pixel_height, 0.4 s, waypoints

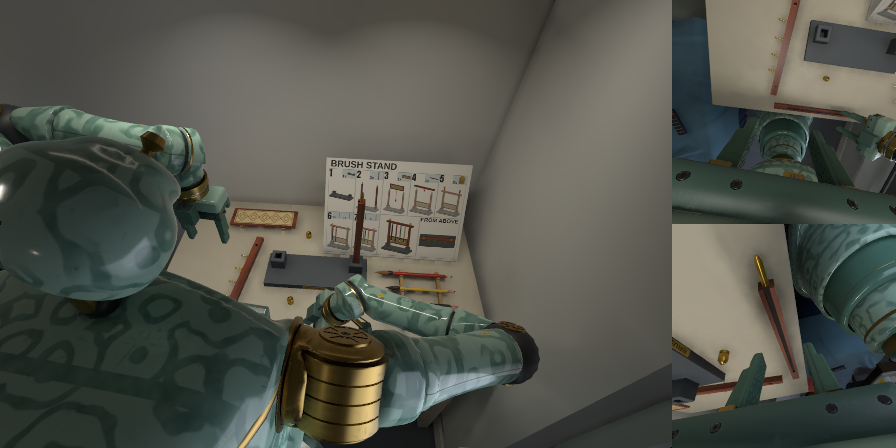R -57 816 377, -52 85 3, -6 0 -100, 45. L -254 556 466, 0 100 0, 99 0 -16, 60. Base. Camera 893, 1 74 67, 100 -2 0

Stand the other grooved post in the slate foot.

R318332074502500527500 L207233337 B500500500
